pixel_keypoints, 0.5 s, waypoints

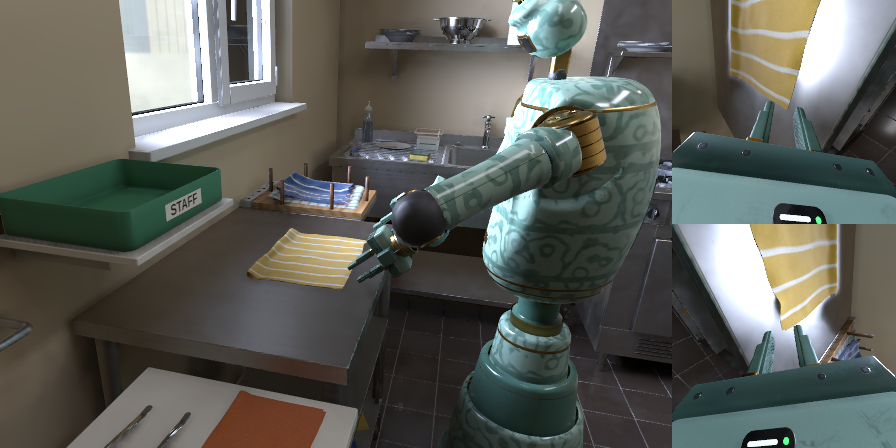R 134 20 1420, -76 52 38, -60 -79 -11, 28. L 52 114 1159, -76 53 39, 60 79 11, 28. Base. Camera 1413, 3 -94 -34

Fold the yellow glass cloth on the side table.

R574465469549514469536490478 L549509486519568484505538495
